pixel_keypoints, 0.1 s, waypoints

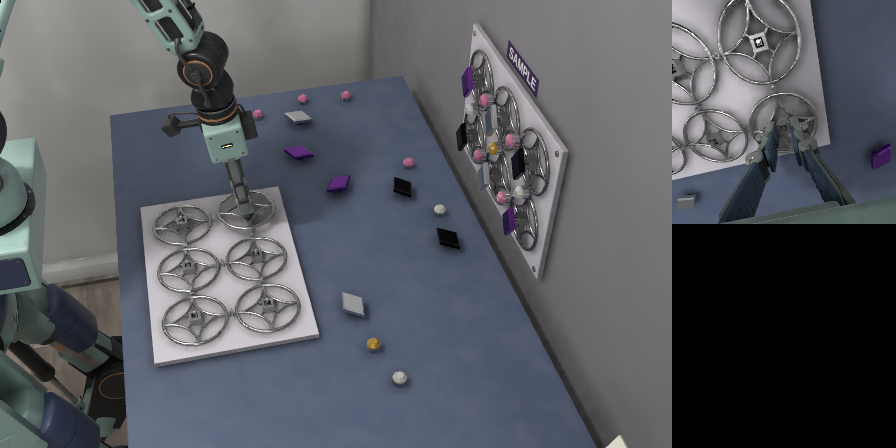R -159 -44 1478, 14 71 69, -23 -65 72, 18. Base. Camera 1010, -1 -74 -67

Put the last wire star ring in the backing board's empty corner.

R391386504409475505407457502 B500500500
